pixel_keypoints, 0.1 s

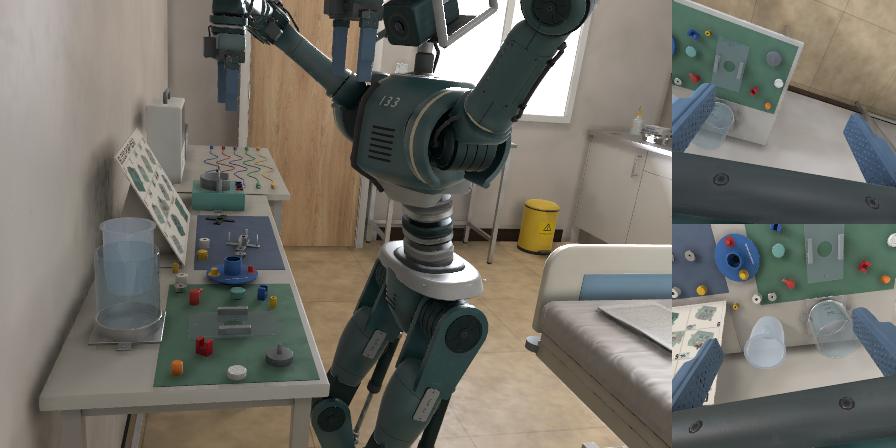R -208 -237 1111, -8 95 30, 30 31 -90, 110. L 22 -235 888, -8 95 30, 30 31 -90, 110. Base. Camera 544, 8 -95 -30

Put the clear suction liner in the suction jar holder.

R393215500388308500397320500 L521147500529275500501266500 B529501524
